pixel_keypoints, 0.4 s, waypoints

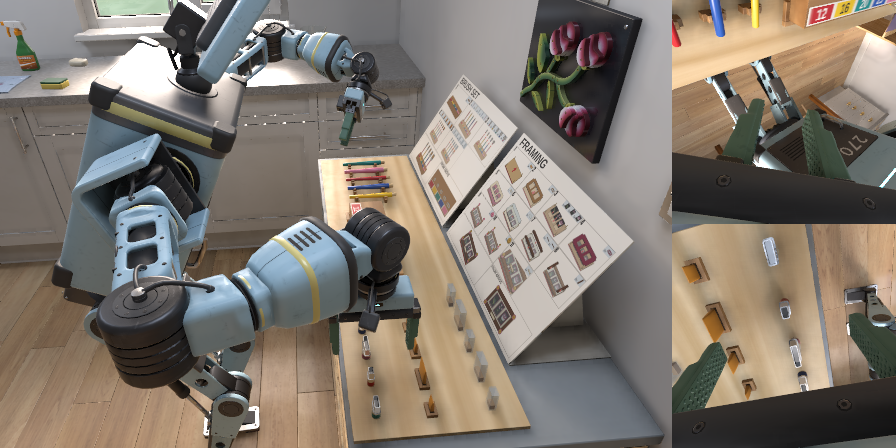R 60 193 795, 2 83 56, -100 6 -5, 110. L 22 -231 1323, -28 95 -14, -9 -17 -98, 36. Base. Camera 1559, -2 -83 -55

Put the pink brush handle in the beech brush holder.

R537592500 L542327529527388566526384562 B499500500
